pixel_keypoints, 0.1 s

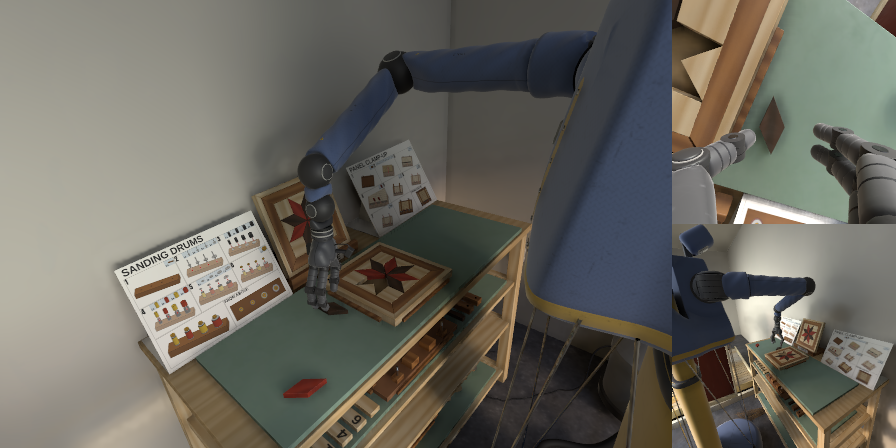R -25 200 1120, 6 93 37, -38 37 -85, 73, tips 0 -49 176, 15 47 178, -15 47 178. Camera 773, -10 -88 -46

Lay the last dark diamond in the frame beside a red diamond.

R488553505497597501484620508t500500499i500500500m500500500
